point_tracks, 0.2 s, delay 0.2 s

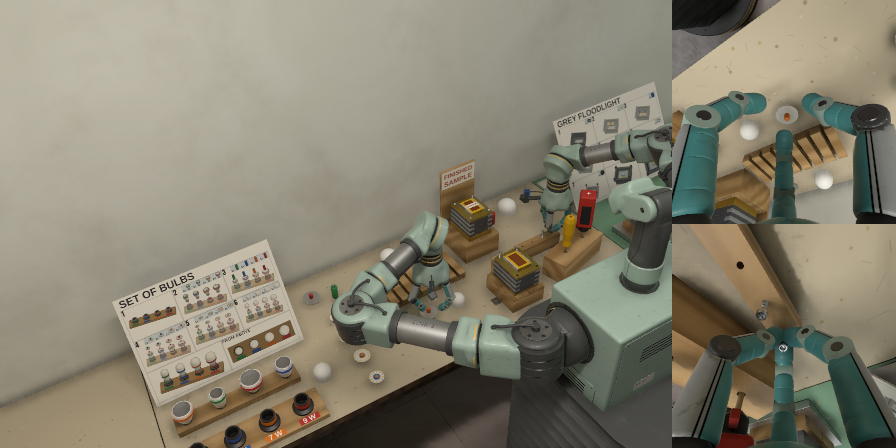R 646 9 1890, 11 77 63, 55 -58 60, 0, tips 0 -8 146, 6 3 146, -7 4 146. L 243 198 1607, 12 77 63, -89 36 -28, 38, tips 0 27 147, 23 -14 147, -24 -13 147. Base. Camera 1344, -12 -77 -63
0: (555.3, 194.3, 1.814)
1: (549.9, 228.1, 1.883)
2: (552.2, 224.2, 1.896)
3: (0.000, -0.008, 0.146)
4: (0.006, 0.003, 0.146)
5: (-0.007, 0.004, 0.146)
10: (429.6, 266.7, 1.532)
11: (421.0, 305.5, 1.599)
12: (440.3, 296.4, 1.615)
13: (0.000, 0.027, 0.147)
14: (0.023, -0.014, 0.147)
15: (-0.024, -0.013, 0.147)
base: (0.000, 0.000, 0.000)

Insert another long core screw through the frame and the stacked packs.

0: (555.8, 191.2, 1.807)
1: (550.4, 225.3, 1.877)
2: (552.7, 221.4, 1.889)
3: (0.000, -0.003, 0.143)
4: (-0.001, -0.001, 0.141)
5: (0.000, -0.001, 0.142)
10: (429.6, 266.7, 1.532)
11: (421.0, 305.4, 1.599)
12: (440.4, 296.3, 1.615)
13: (0.000, 0.027, 0.146)
15: (-0.023, -0.013, 0.147)
